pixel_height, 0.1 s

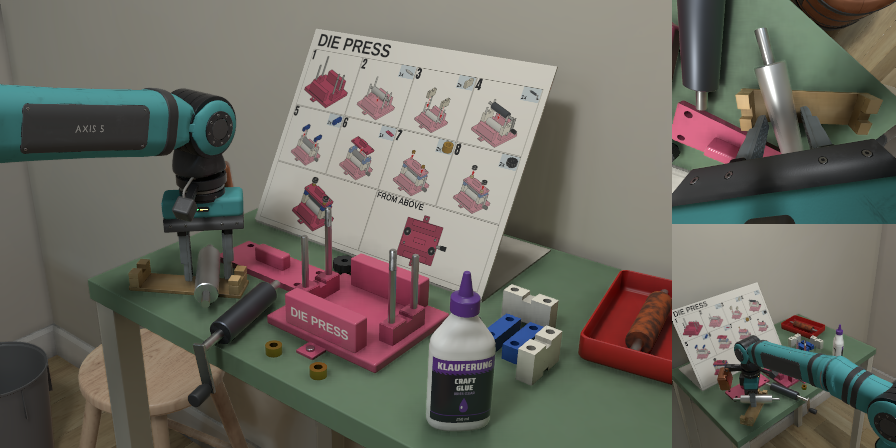R -189 554 1076, 0 100 0, -99 0 -11, 46. Camera 578, 0 41 91, 100 1 0

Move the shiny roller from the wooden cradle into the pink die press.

R207269025500500500479
